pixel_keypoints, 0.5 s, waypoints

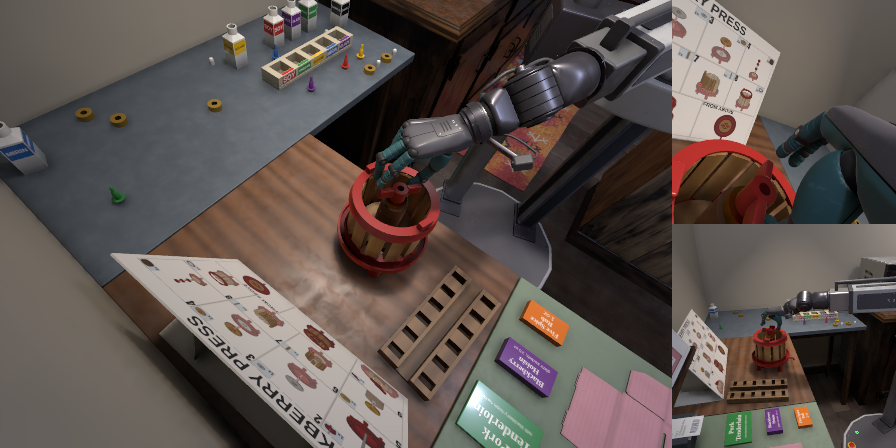R 107 -75 567, -44 53 72, -87 -7 -48, 56, tips 11 13 121, 23 84 123, 6 84 123, -8 32 78, -18 32 70. Base. Camera 641, 10 -52 -85

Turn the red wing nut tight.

R582381457556461466523469440t505498500i500500500r500500499l500500500 B500500500
